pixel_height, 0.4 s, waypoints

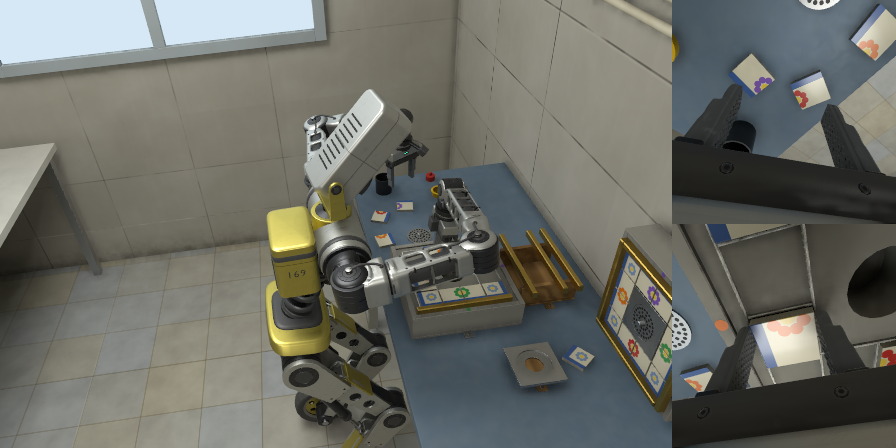R 226 1064 1233, -11 99 -2, 12 0 -99, 55. L 140 999 1524, 0 100 0, -83 0 -56, 74. Base. Camera 1161, -5 61 79, 100 8 0

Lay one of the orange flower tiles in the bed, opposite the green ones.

R439249092500500500490 B500500500
